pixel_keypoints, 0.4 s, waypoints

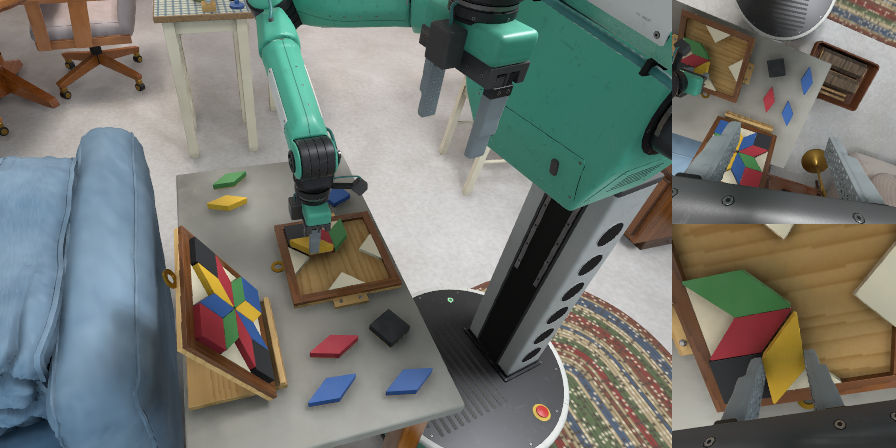R -52 33 941, -6 72 69, 27 68 -69, 37. L 129 -112 502, -5 72 70, 44 64 -63, 79. Camera 724, 5 -72 -69

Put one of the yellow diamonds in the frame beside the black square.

R476461508473512505478537510
